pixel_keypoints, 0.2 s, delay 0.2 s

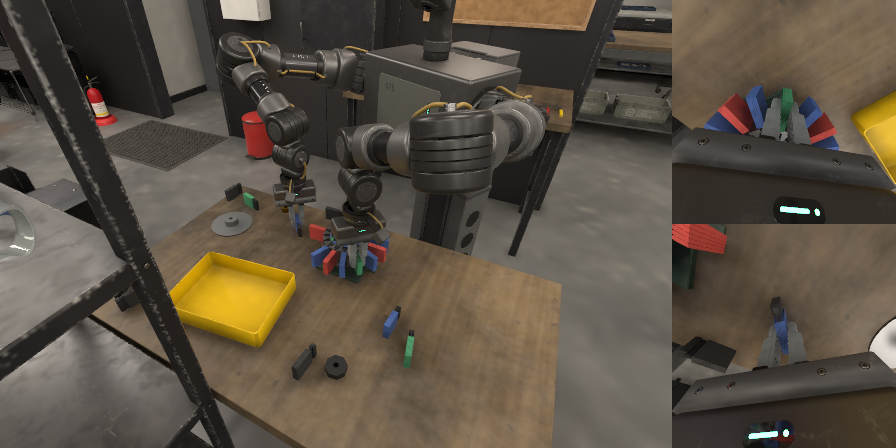R -112 -8 1034, 1 80 60, -97 15 -18, 12. L 50 85 831, 1 80 60, -96 18 -22, 11. Base. Camera 641, -1 -80 -60

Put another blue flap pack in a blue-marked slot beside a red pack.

R457441501464493500457495502 L521494504511559502529553506 B500500500
